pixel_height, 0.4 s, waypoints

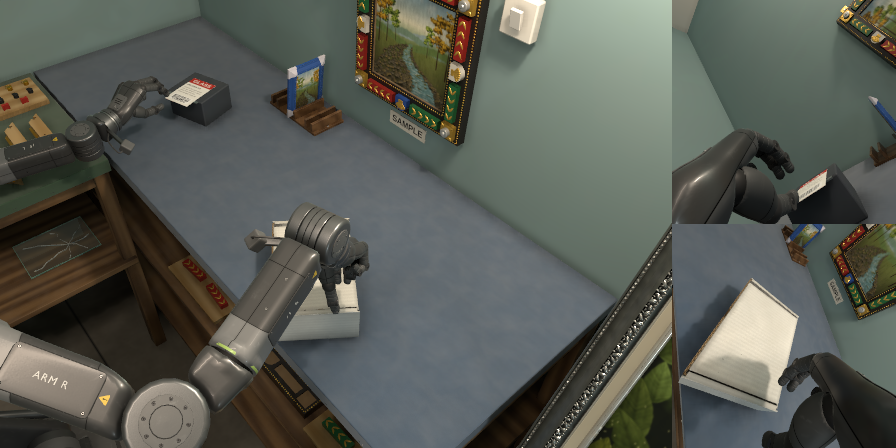R 3 791 644, 13 97 -18, 18 16 97, 57, tips 15 11 124, 24 83 125, 7 83 125, -10 40 66, -21 39 59. L -434 816 1269, 47 50 73, -27 87 -42, 19, tips 15 -30 124, 24 -64 125, 6 -65 125, -10 -40 66, -22 -39 59. Base. Camera 928, 0 70 71, 100 0 0

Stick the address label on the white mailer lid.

R337290137500500500501t500499500i500500500m500500500r499500500l500500500 L176101079500499500487t500494500i500508500m500507500r500500500l500500500 B500500500
